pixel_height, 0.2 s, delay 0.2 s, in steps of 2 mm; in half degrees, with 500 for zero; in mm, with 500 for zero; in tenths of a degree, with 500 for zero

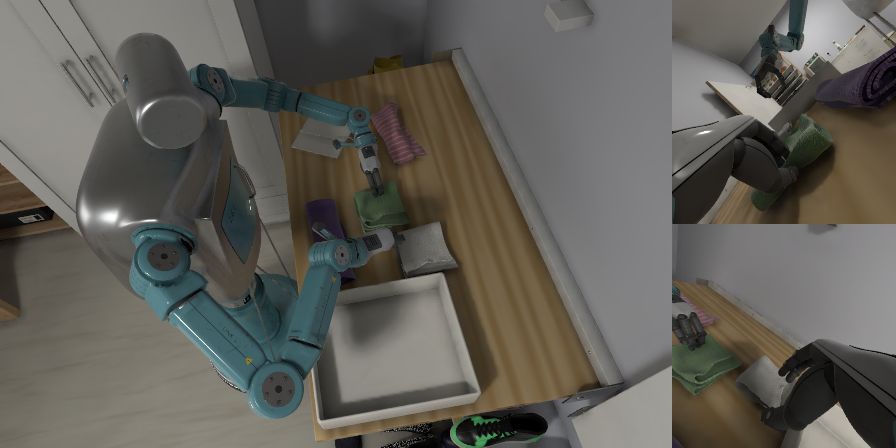R 4 983 559, 6 95 32, 93 -17 33, 51, tips 15 14 124, 21 79 125, 4 80 125. L 2 1112 825, 17 85 -50, -19 52 83, 8, tips 17 -37 123, 21 -60 125, 4 -60 125. Base. Camera 1915, -9 84 54, 99 11 0

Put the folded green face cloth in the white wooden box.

R379246466500500500499t500500500i500500500m500500500 L375190403500500500492t500493498i500507498m500503499 B500500500
